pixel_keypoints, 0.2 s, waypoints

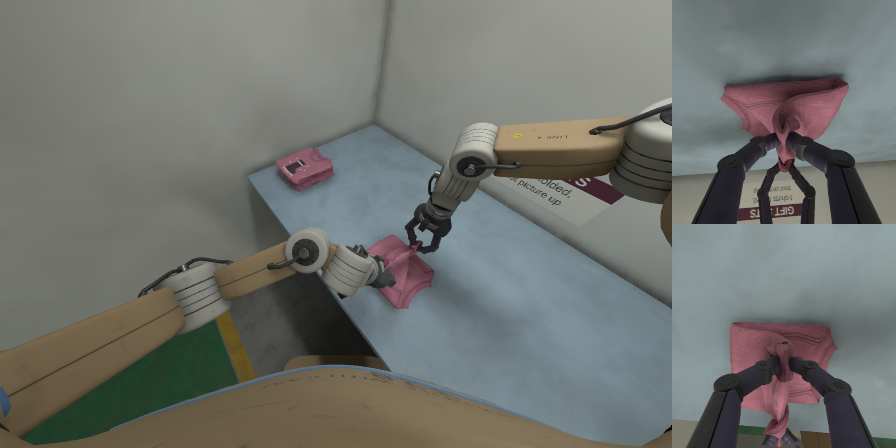R 225 58 626, -5 61 79, 61 65 -46, 2, tips 0 -9 145, 0 10 145. L 124 119 581, 45 18 87, -61 -65 45, 2, tips 0 9 145, 0 -9 146. Base. Head 0 52. Camera 624, 0 -61 -79

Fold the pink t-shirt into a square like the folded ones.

R606516508583544513586549522t500525486i500466479 L542595514551580513554587522t500476486i500534478 B499499500
